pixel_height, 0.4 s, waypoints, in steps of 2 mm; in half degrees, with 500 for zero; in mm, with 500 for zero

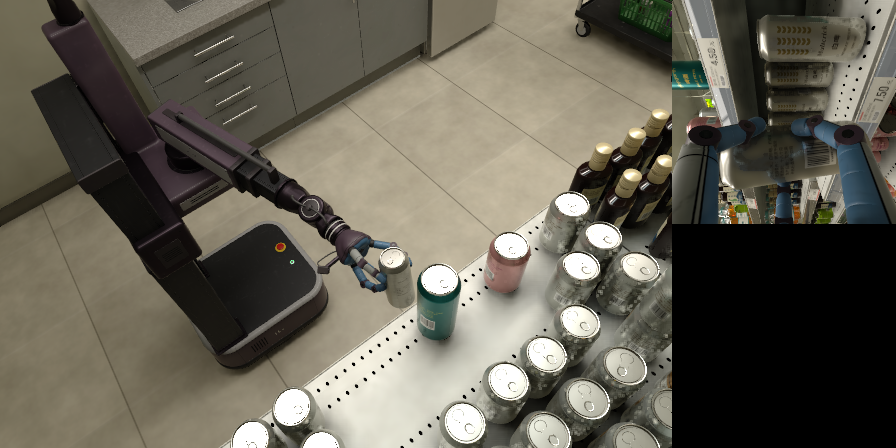R -13 987 538, 65 7 -76, 34 87 37, 59, tips 0 -32 145, 21 6 142, -51 30 147. Camera 2094, -10 81 57, 99 13 0

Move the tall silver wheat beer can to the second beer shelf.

R386281546500501498486t500507497i488500495m528482496
